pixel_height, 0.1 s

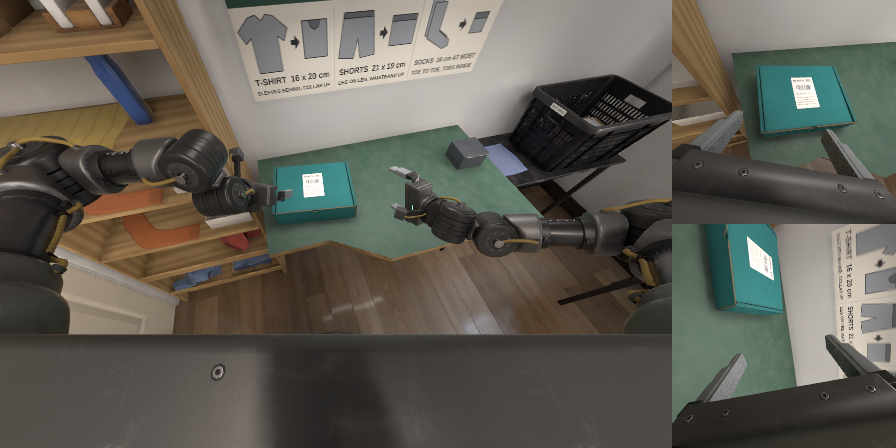R 173 497 438, -40 41 82, -18 -91 37, 110. L -188 477 418, 14 70 70, 98 0 -19, 110. Base. Head 0 57. Camera 712, 0 84 54, 100 0 0

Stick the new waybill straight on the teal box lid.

done
